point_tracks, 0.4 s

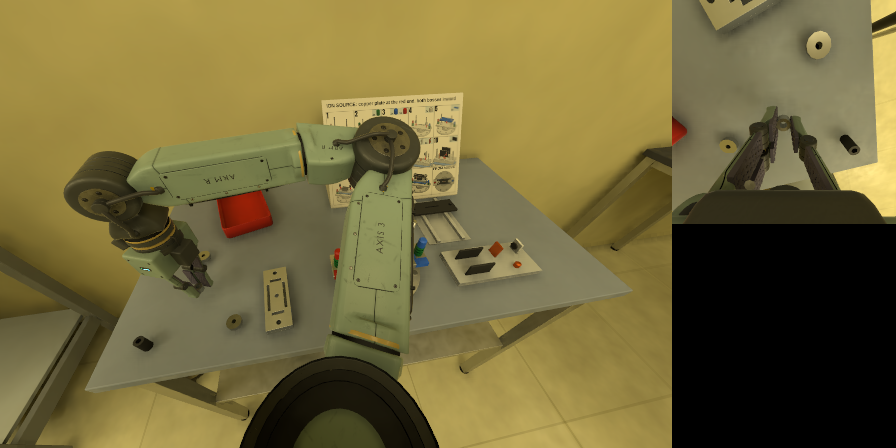R -286 124 470, 0 70 71, -17 70 -69, 16. Base. Head 2 45. Camera 1328, 0 -70 -71
0: (163.7, 247.1, 0.385)
1: (199.6, 276.4, 0.483)
2: (189.2, 291.9, 0.458)
base: (0.000, 0.000, 0.000)
head: (0.031, 0.793)

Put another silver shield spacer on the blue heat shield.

0: (207.3, 220.4, 0.364)
1: (236.1, 257.6, 0.460)
2: (226.5, 271.1, 0.438)
